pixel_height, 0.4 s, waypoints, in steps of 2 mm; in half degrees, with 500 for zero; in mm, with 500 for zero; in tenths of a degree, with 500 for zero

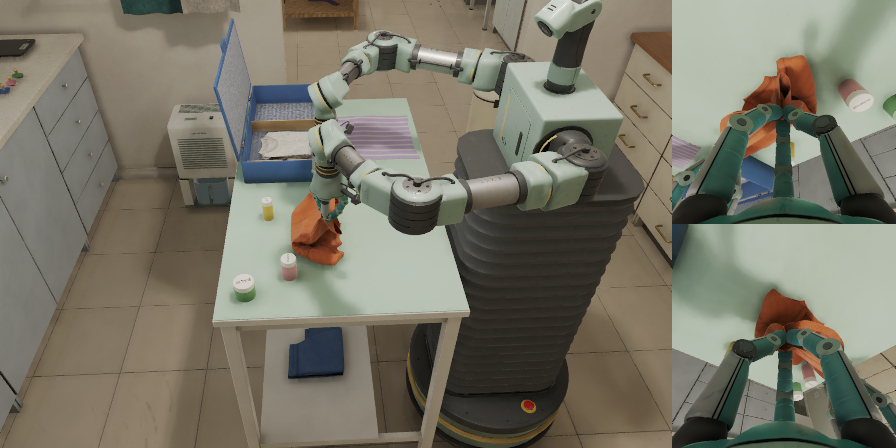R -29 877 1187, 0 99 -11, 30 -10 -95, 3, tips 0 -5 148, 8 7 148, -10 8 148. L -22 878 1031, -1 99 10, -22 10 -97, 2, tips 0 6 148, 8 -6 148, -8 -6 148. Base. Camera 1855, 0 66 75, 100 1 0

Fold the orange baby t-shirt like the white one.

R316164511500500500497t500510495i488491493m511492493 L318201511500500500498t500487493i486509491m514509492 B500500500
